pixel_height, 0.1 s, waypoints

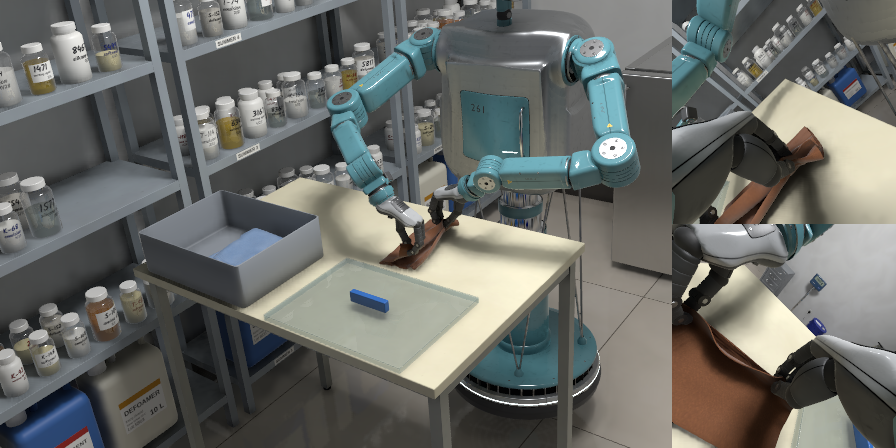R 77 912 1679, 1 100 -1, 76 -2 -64, 0, tips 18 45 122, 23 55 125, 5 50 123. L 174 912 1802, -17 98 14, 75 22 -63, 0, tips 14 -44 122, 18 -57 125, 4 -54 124. Base. Camera 953, -5 44 90, 99 12 0

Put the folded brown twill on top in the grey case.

R408242057500500499500t500522489i496482492m500496498 L442216056502500502500t505479490i501518492m500508496 B500500500
